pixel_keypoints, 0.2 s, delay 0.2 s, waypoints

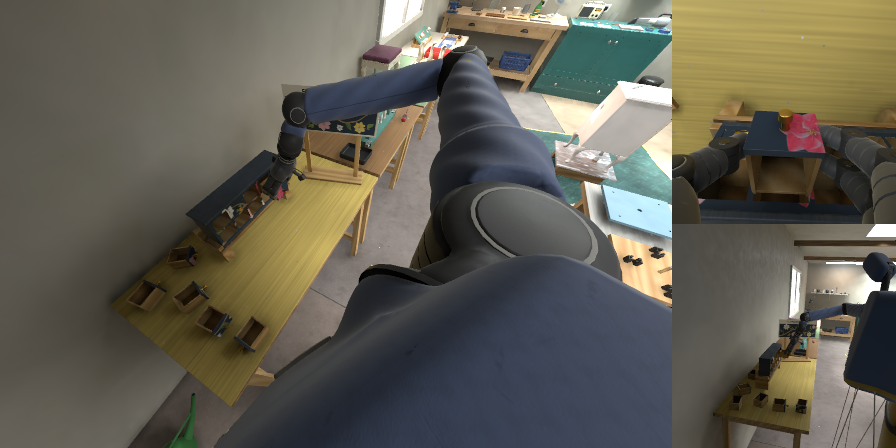R -231 -152 912, -35 39 85, -49 69 -53, 65, tips 0 -44 176, 15 43 178, -15 43 178. Base. Camera 865, 0 -60 -80

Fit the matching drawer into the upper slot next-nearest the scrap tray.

R445416503446435499436451507t500514498i500489498m500487498 B500500500
